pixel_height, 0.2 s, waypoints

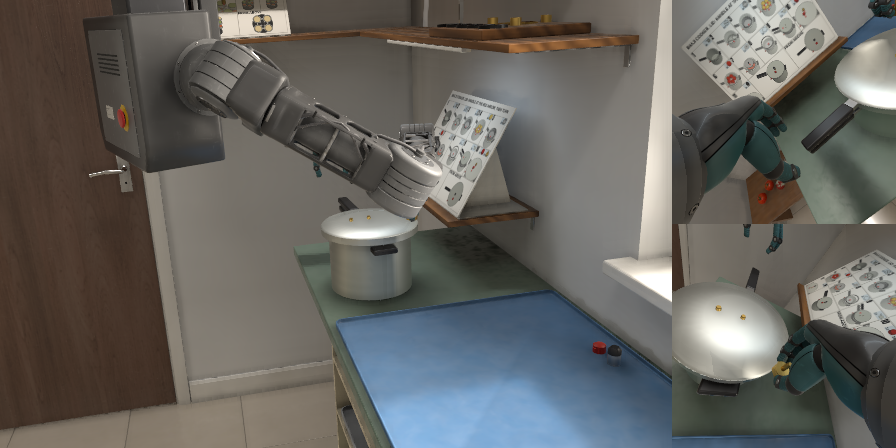R 154 471 1514, 0 100 0, 11 0 99, 20, tips 15 31 124, 23 67 125, 6 65 125, -10 43 56. L -35 442 1866, 1 100 1, -100 1 -4, 60, tips 15 -9 124, 21 -84 125, 4 -84 125, -12 -85 122. Base. Camera 687, -2 31 95, 100 6 0

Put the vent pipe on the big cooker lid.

R396205225500487501485t500513496i500496499m500490496r500499501 L331171245500500500499t500500500i500499500m500500500r500500499 B500500500
